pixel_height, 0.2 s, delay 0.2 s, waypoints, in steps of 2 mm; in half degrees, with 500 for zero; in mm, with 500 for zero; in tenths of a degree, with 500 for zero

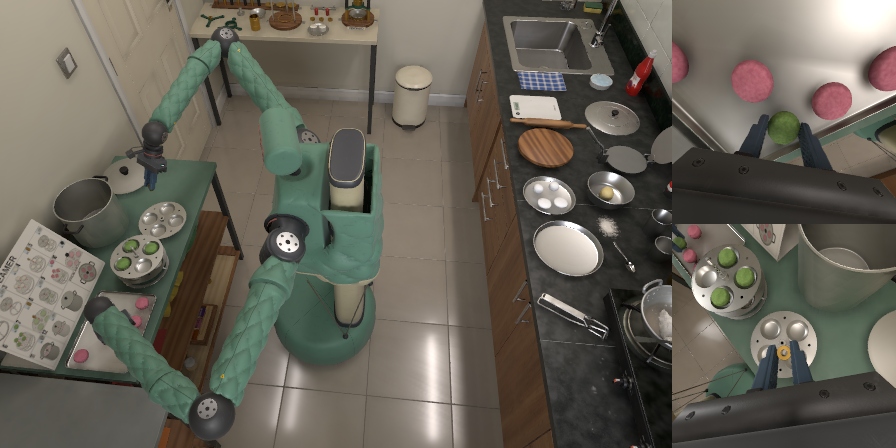R -738 1304 1179, -29 87 -41, -82 0 57, 18. L -741 1469 630, 0 100 0, 77 0 64, 42. Base. Camera 2274, -2 80 60, 100 2 0

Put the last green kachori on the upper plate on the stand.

R149184485500499500482 L117323445500499501499 B500500500
